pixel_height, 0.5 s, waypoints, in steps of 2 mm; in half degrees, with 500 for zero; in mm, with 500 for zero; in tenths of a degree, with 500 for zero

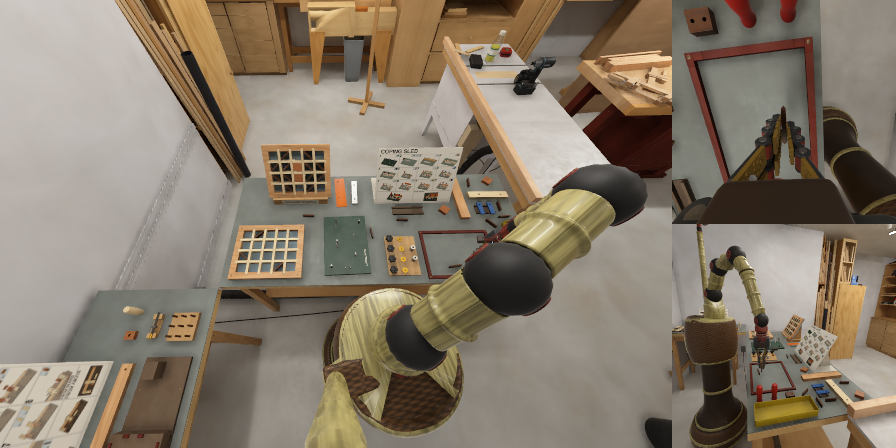R 635 945 371, 1 100 0, -5 1 -100, 7. Base. Camera 1892, 0 87 50, 100 0 0

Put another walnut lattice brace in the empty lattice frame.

R451252499500461501493 B500500500
